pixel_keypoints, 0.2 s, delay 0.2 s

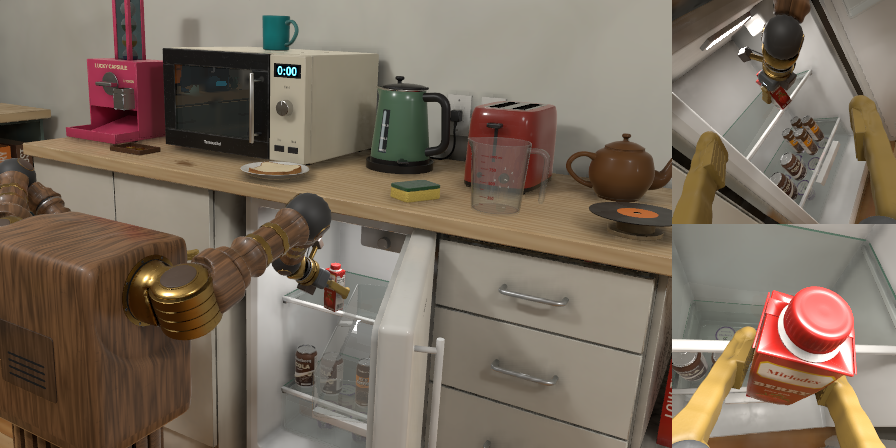R -1 168 1797, 56 40 73, 72 21 -67, 44. L -343 109 1653, 99 6 15, 9 57 -81, 100. Camera 1237, 3 -96 -27

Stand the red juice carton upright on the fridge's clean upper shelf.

R511573528522591528539598535 L305562500354590500358543500
